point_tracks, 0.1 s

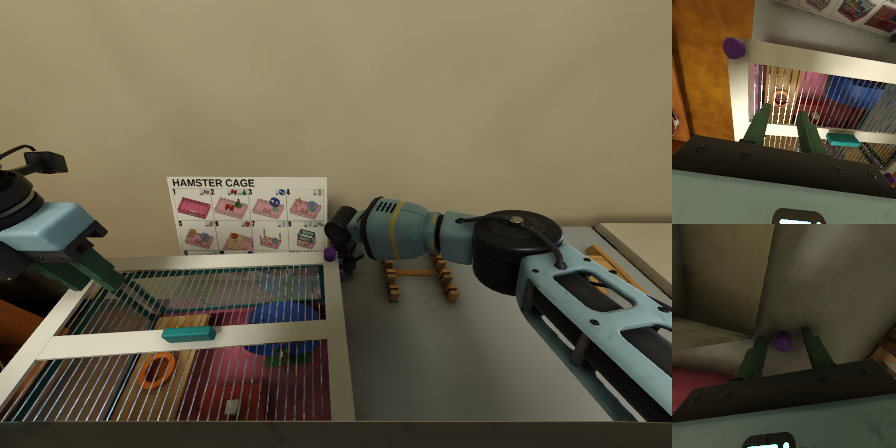R 16 151 665, -1 71 70, 87 -35 36, 50. L -330 77 306, 0 71 71, 100 1 0, 38. Base. Head 0 45. Camera 1353, 0 -71 -71
0: (341.6, 248.5, 0.581)
1: (330.2, 279.1, 0.653)
2: (350.4, 269.1, 0.678)
10: (1.3, 215.3, 0.221)
11: (114.6, 279.6, 0.306)
12: (72.3, 279.4, 0.306)
base: (0.000, 0.000, 0.000)
head: (0.001, 0.787)

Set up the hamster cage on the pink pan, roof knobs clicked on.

0: (341.5, 250.2, 0.586)
1: (330.2, 280.4, 0.658)
2: (350.3, 270.3, 0.683)
10: (1.0, 215.3, 0.221)
11: (114.5, 279.7, 0.306)
12: (72.2, 279.5, 0.306)
head: (-0.001, 0.787)
